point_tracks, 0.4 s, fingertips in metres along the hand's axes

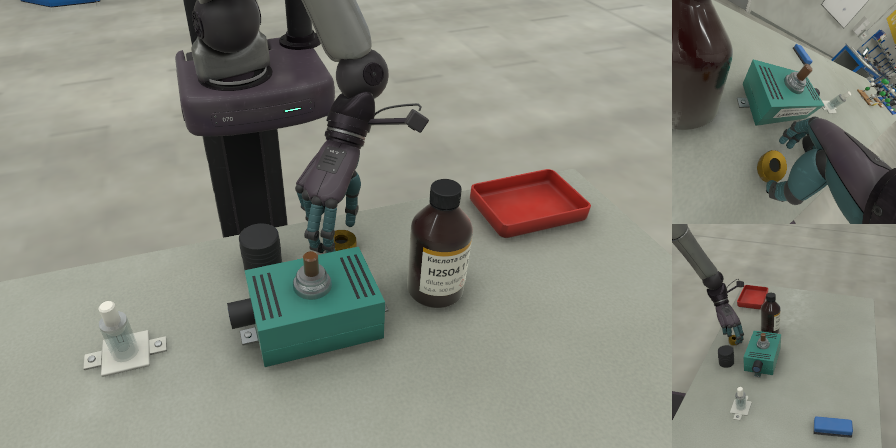R 3 13 863, 5 79 61, -51 55 -66, 59, tips 15 10 124, 23 83 126, 6 83 125, -10 41 62, -22 40 55. Camera 587, -3 -78 -63
0: (333.0, 164.9, 0.789)
1: (349.6, 217.9, 0.889)
2: (323.5, 246.5, 0.837)
3 thumb: (0.015, 0.010, 0.124)
4 index: (0.023, 0.083, 0.126)
5 middle: (0.006, 0.083, 0.125)
6 ring: (-0.010, 0.041, 0.062)
7 little: (-0.022, 0.040, 0.055)

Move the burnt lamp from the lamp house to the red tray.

0: (290.2, 133.8, 0.755)
1: (335.5, 204.7, 0.815)
2: (295.5, 227.2, 0.770)
3 thumb: (0.015, 0.011, 0.125)
5 middle: (0.006, 0.084, 0.126)
6 ring: (-0.010, 0.041, 0.064)
7 little: (-0.022, 0.040, 0.059)
